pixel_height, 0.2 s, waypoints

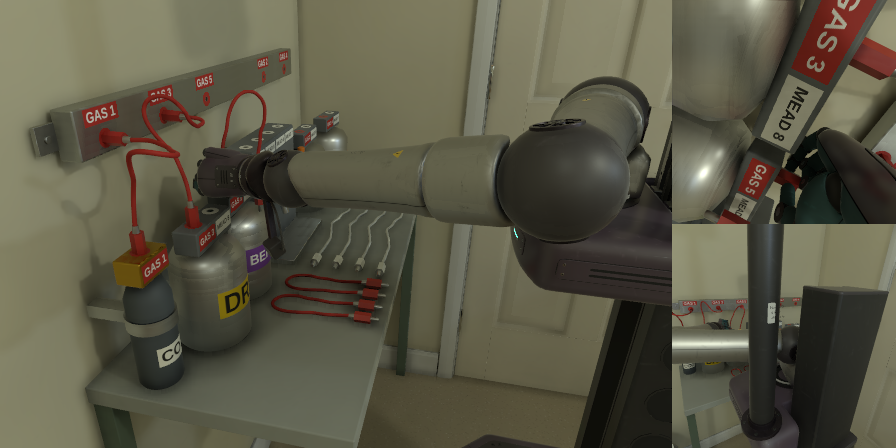R -185 288 815, -7 26 96, -100 -1 -7, 0, tips 15 40 103, 17 63 109, 7 45 63, -10 44 56, -22 42 51. Base. Camera 508, 0 41 91, 100 0 0

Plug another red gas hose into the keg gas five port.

R225181217501499498500t504510496i504477488m500501498r500501498l500500499 B500500500
